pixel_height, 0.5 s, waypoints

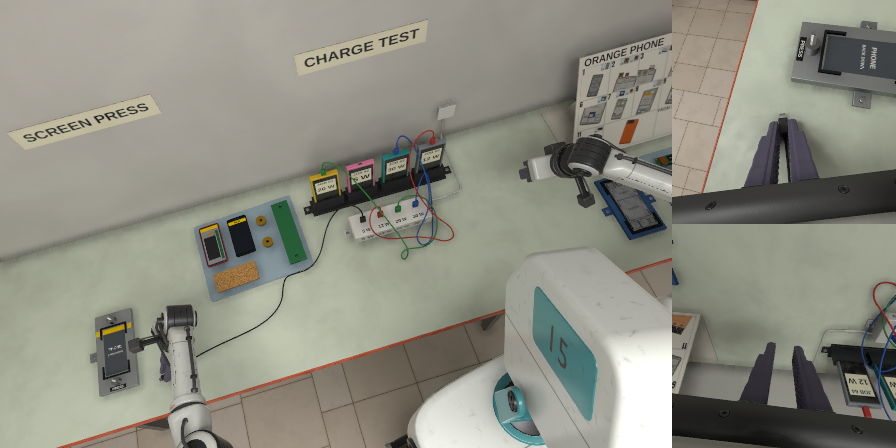R 396 1024 622, -9 90 43, -98 0 -20, 24. L -504 1199 192, -40 87 -28, -57 0 82, 12. Base. Camera 1215, -7 90 44, 100 7 0

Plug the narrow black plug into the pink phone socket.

R529171191 L164367048500500500488 B500500500
